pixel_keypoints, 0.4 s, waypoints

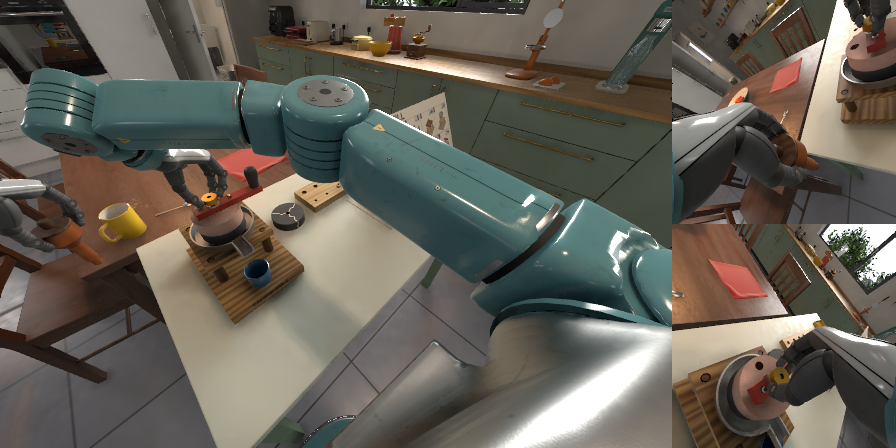R -267 -57 462, 1 70 71, 36 -66 65, 26, tips 16 27 124, 22 68 125, 4 69 125. L -502 13 408, 0 70 71, 2 71 -70, 46, tips 16 -14 125, 22 -74 125, 4 -76 125. Base. Camera 494, 0 -70 -71

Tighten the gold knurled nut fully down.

R341374498372469496369448501t500499500i500501500m500501499 L154424499214524513237495487t502472494i499516497m500510498 B500500500
